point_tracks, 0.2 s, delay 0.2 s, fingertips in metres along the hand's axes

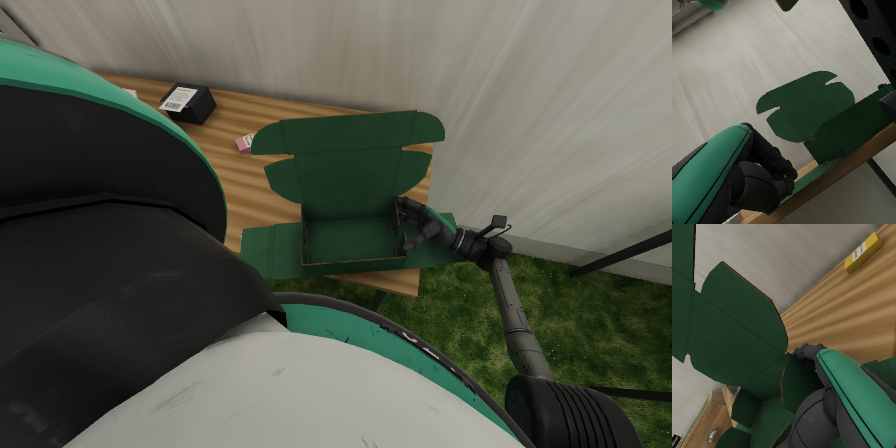R 138 -1 597, -99 13 -6, -14 -80 59, 96, tips 24 -25 115, 21 119 116, 4 120 117, -13 121 113, -28 111 97. L -189 173 546, 42 -45 79, -20 80 56, 0, tips 14 -42 123, 22 -51 126, 4 -50 125, -12 -51 122, -27 -53 109. Base. Head 35 59. Camera 1368, -3 -49 -87
0: (442.9, 216.2, 0.604)
1: (400.8, 243.6, 0.563)
2: (387.2, 204.1, 0.631)
3 thumb: (0.024, -0.025, 0.115)
4 index: (0.021, 0.119, 0.116)
5 middle: (0.004, 0.120, 0.117)
6 ring: (-0.013, 0.121, 0.113)
7 little: (-0.028, 0.111, 0.097)
10: (200.1, 350.9, 0.451)
11: (246.9, 306.4, 0.551)
12: (246.9, 300.6, 0.540)
13 thumb: (0.014, -0.042, 0.123)
14 index: (0.022, -0.051, 0.126)
15 middle: (0.004, -0.050, 0.125)
16 ring: (-0.012, -0.051, 0.122)
17 little: (-0.027, -0.053, 0.109)
base: (0.000, 0.000, 0.000)
head: (0.612, 1.024)

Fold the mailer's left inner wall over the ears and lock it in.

0: (442.7, 217.0, 0.605)
1: (400.5, 244.5, 0.564)
2: (387.1, 204.6, 0.631)
3 thumb: (0.015, -0.025, 0.115)
4 index: (0.021, 0.118, 0.117)
5 middle: (0.004, 0.119, 0.117)
6 ring: (-0.013, 0.120, 0.113)
7 little: (-0.028, 0.111, 0.098)
10: (210.0, 345.6, 0.490)
11: (252.3, 304.8, 0.589)
12: (252.5, 299.4, 0.578)
13 thumb: (0.015, -0.044, 0.122)
14 index: (0.021, -0.049, 0.125)
head: (0.611, 1.024)
